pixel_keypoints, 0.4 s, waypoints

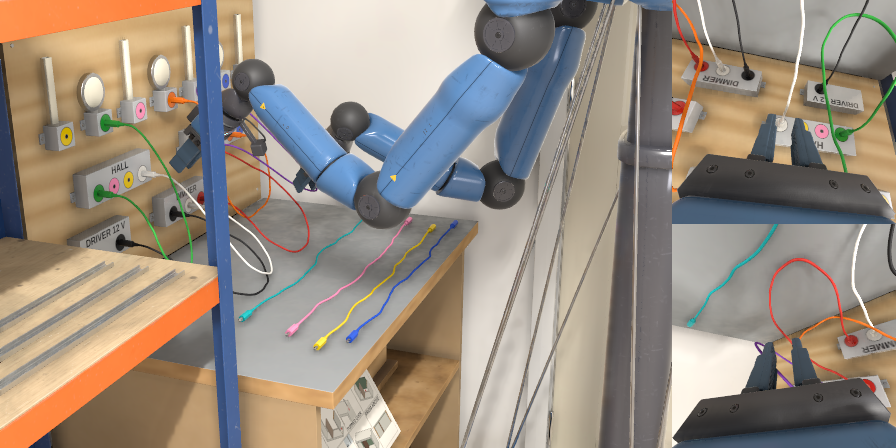R -63 -86 1974, -40 49 77, -81 20 -55, 24. L -286 -117 1762, -63 60 49, -39 30 -87, 24. Base. Camera 690, -2 -95 -32

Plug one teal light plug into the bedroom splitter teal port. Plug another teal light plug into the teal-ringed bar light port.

R501397529502439531482441538 L428356484382427477392417479 B500500500
